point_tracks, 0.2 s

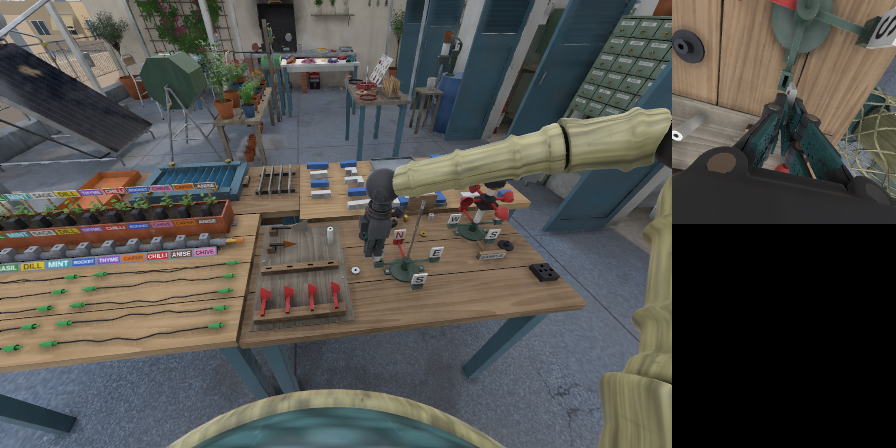R 112 80 746, -1 75 66, 11 66 -74, 5. Base. Camera 678, 0 -75 -66
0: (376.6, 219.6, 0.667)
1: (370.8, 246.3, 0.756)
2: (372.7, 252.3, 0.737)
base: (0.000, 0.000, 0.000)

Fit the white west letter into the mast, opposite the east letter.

0: (381.0, 221.2, 0.670)
1: (375.2, 248.2, 0.757)
2: (376.8, 253.1, 0.742)
base: (0.000, 0.000, -0.001)
